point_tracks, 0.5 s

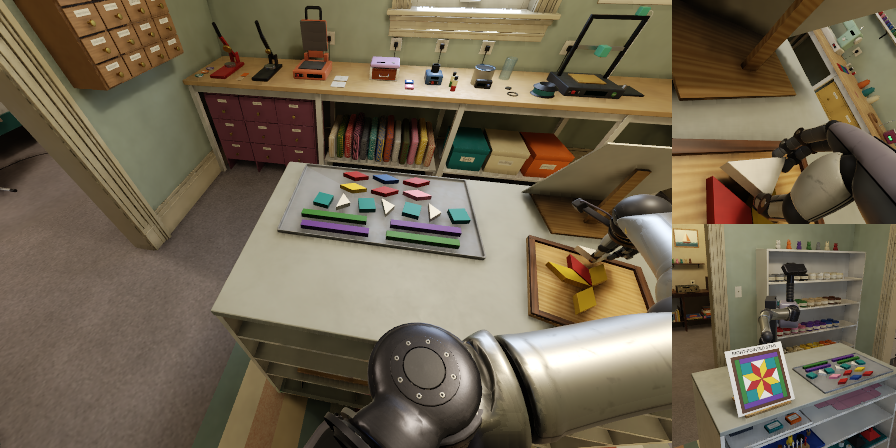R 622 75 605, 0 68 74, 96 -20 18, 33, tips 12 16 104, 20 63 105, 5 60 105, -8 36 47. Base. Head -50 47. Camera 555, 0 -68 -73
0: (646.6, 219.7, 0.517)
1: (592.3, 257.5, 0.600)
2: (610.0, 252.5, 0.610)
3: (0.012, 0.016, 0.104)
4: (0.020, 0.063, 0.105)
5: (0.005, 0.060, 0.105)
6: (-0.008, 0.036, 0.047)
base: (0.000, 0.000, 0.000)
head: (-0.874, 0.820)

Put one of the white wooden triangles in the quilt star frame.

0: (641.4, 228.3, 0.526)
1: (589.4, 261.5, 0.615)
2: (602.0, 257.9, 0.622)
3: (0.013, 0.023, 0.103)
4: (0.019, 0.056, 0.104)
6: (-0.008, 0.035, 0.047)
